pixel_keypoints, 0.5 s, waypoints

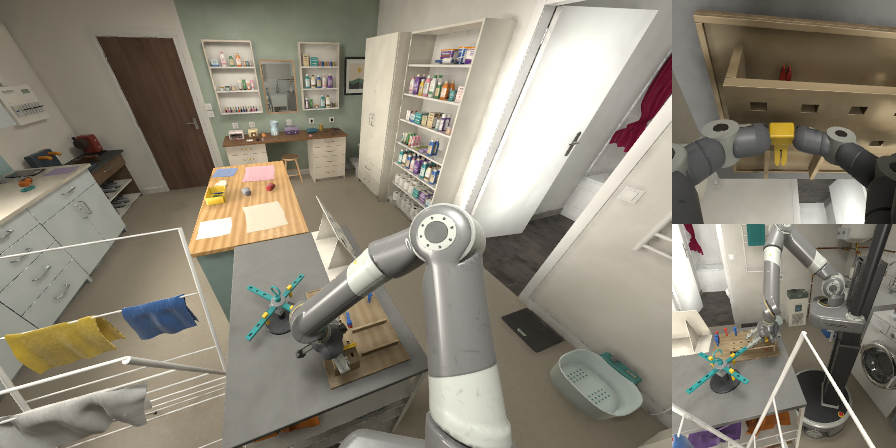R 17 429 765, 33 65 69, -35 -59 73, 15, tips 0 -22 157, 30 113 167, 0 16 160, -30 109 169. Base. Camera 1737, 0 -81 -58

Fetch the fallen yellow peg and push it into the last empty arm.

R504654485505684483503675470t500503499i500496503m500492496r500490506 B500500500
